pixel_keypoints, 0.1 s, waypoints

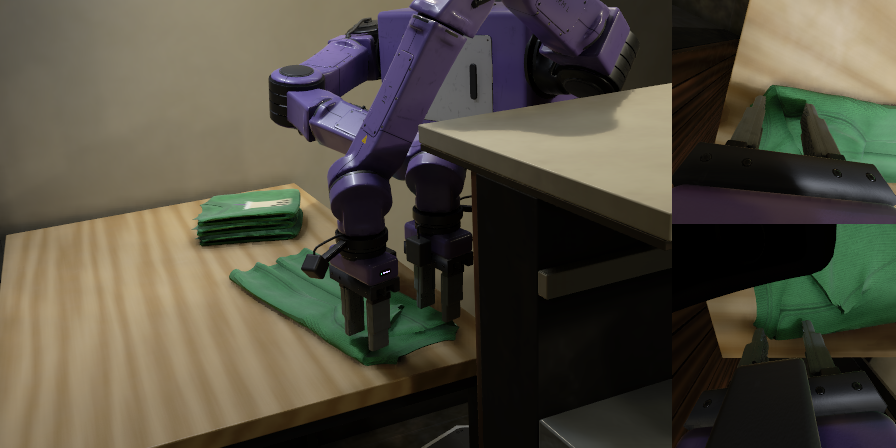R 149 118 1126, 5 93 36, -56 -27 78, 44. L 42 149 1064, 6 93 36, -57 -27 78, 44. Base. Camera 526, -8 -94 -32

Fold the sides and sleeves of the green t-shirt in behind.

R601508499616634499587610499 L525542501516648501543674501 B500500500
